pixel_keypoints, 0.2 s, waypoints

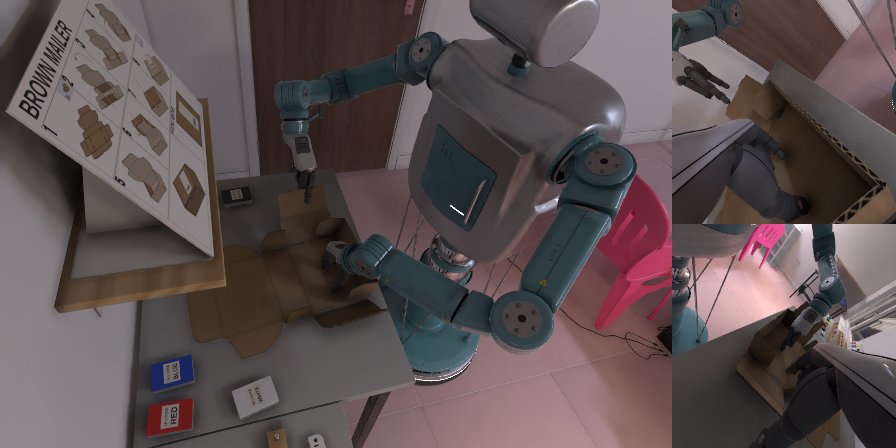R -92 -103 1038, -21 64 74, 36 76 -55, 69, tips 15 -12 123, 15 102 125, 6 43 74. L -14 126 978, -33 70 63, 37 71 -60, 38, tips 13 -10 124, 14 -81 125, 6 -43 73. Base. Camera 822, 9 -67 -73

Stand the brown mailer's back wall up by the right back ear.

R470387500458423500468459500t500500500i500504499m500500500 L509533507499597505489566509t503501500i501495500m500500499 B500500500
